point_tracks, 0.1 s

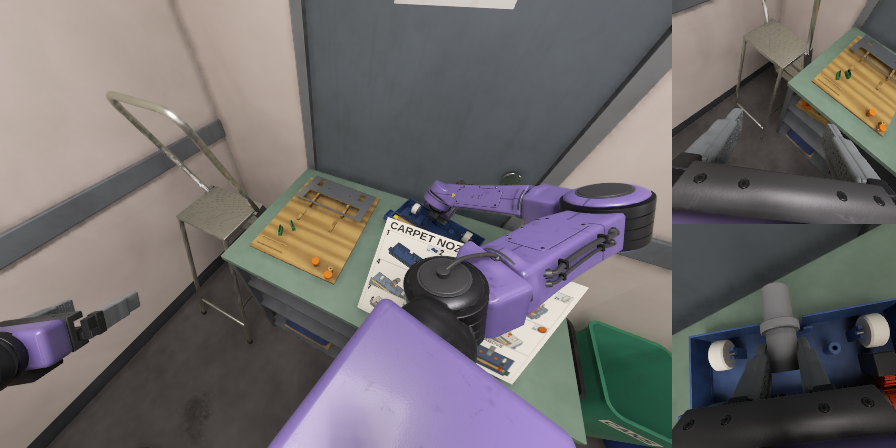R 388 -33 843, 38 24 89, 71 54 -45, 33. L -406 141 382, -11 -11 99, 99 -11 10, 94. Base. Head -49 49. Camera 708, 0 -66 -75
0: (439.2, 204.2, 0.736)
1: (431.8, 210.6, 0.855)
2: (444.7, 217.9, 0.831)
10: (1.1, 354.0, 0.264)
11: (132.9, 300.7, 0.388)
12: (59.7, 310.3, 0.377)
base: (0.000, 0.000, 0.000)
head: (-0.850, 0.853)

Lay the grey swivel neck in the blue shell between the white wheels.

0: (441.1, 208.3, 0.749)
1: (435.9, 213.5, 0.865)
2: (446.3, 219.3, 0.845)
10: (1.1, 354.1, 0.264)
11: (132.8, 300.8, 0.388)
12: (59.7, 310.4, 0.377)
